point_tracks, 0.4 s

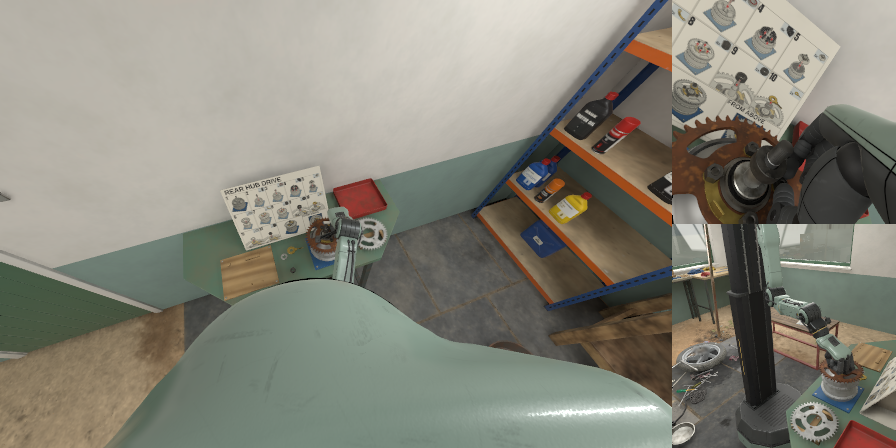R -5 22 995, -1 46 89, -18 -87 46, 0, tips 22 43 128, 24 70 131, 8 53 88, -13 49 78. Base. Head -14 58. Camera 993, 0 -53 -84
0: (334.1, 214.0, 0.888)
1: (334.3, 230.2, 0.990)
2: (333.5, 226.0, 0.999)
3: (0.022, 0.043, 0.128)
4: (0.024, 0.070, 0.131)
5: (0.008, 0.053, 0.088)
6: (-0.013, 0.049, 0.078)
base: (0.000, 0.000, 0.000)
head: (-0.243, 1.006)

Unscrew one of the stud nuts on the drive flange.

0: (334.7, 213.3, 0.890)
1: (334.9, 229.5, 0.992)
2: (332.2, 226.0, 0.999)
3: (0.023, 0.051, 0.124)
4: (0.026, 0.061, 0.126)
5: (0.008, 0.053, 0.083)
6: (-0.013, 0.048, 0.073)
